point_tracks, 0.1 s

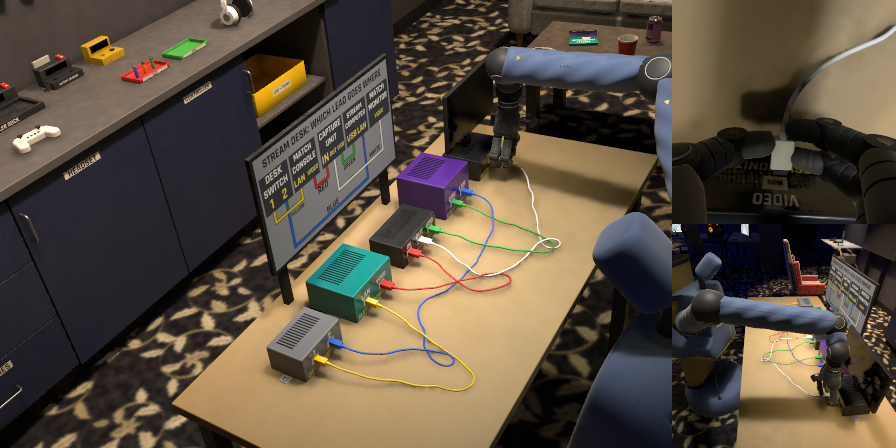R 503 -180 2234, 9 84 54, -49 51 -71, 11, tips 0 -19 158, 15 10 160, -15 18 160. Base. Camera 2022, -13 -81 -57
0: (506.6, 125.2, 2.170)
1: (506.9, 159.8, 2.245)
2: (503.4, 164.5, 2.223)
3: (0.000, -0.019, 0.158)
4: (0.015, 0.010, 0.160)
5: (-0.015, 0.018, 0.160)
base: (0.000, 0.000, 0.000)

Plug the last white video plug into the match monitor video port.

0: (504.1, 124.9, 2.173)
1: (504.6, 160.1, 2.244)
2: (502.2, 163.2, 2.231)
3: (0.000, -0.005, 0.150)
4: (0.015, -0.002, 0.153)
5: (-0.015, 0.004, 0.153)
